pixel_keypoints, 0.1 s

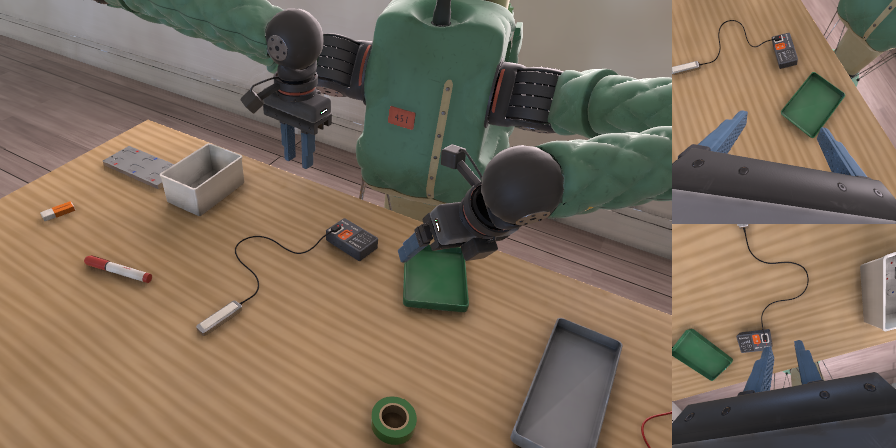R -65 -118 941, -1 77 64, -79 -40 46, 30. L 150 36 785, -28 38 88, 93 -11 35, 98. Camera 1541, 1 -77 -64

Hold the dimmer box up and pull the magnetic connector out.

R476315509486414509468401507 L626483566610507561552533554
